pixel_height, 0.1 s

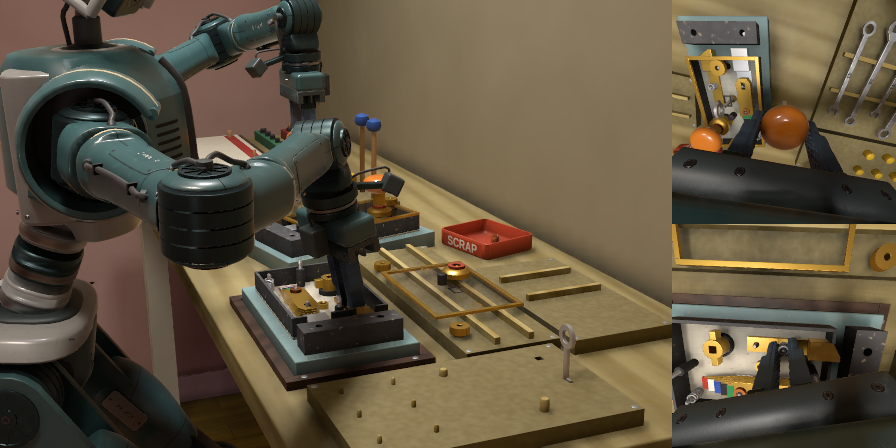R 4 429 1161, 15 98 11, 56 0 -83, 12. L -65 311 1610, 0 100 0, -32 0 95, 51. Base. Camera 460, -1 27 96, 100 3 0

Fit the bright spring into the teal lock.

R350298030500500500512 L303141149500500500490 B500500500
